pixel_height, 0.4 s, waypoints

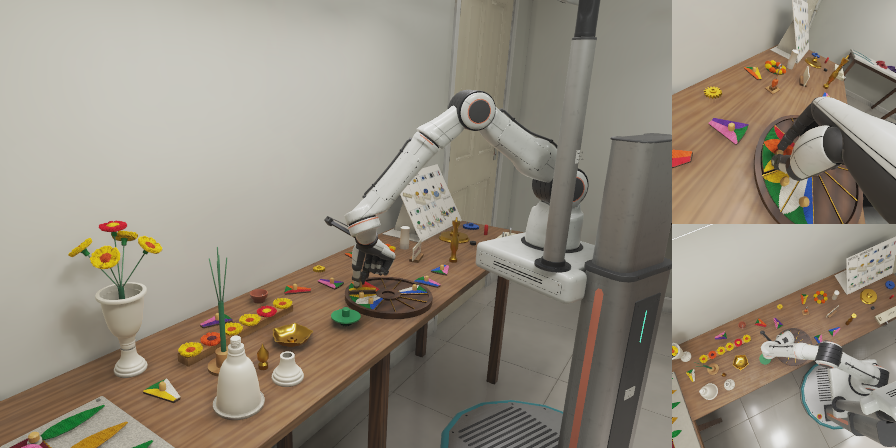R 84 625 1470, -20 97 14, 57 0 82, 1, tips 23 51 177, 23 83 179, 9 63 92, -14 60 82, -31 58 75. Base. Camera 681, 0 29 96, 100 -1 0

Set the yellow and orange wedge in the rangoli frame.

R360284040500500500499t502506498i501494499m499500500r500500500l500500499
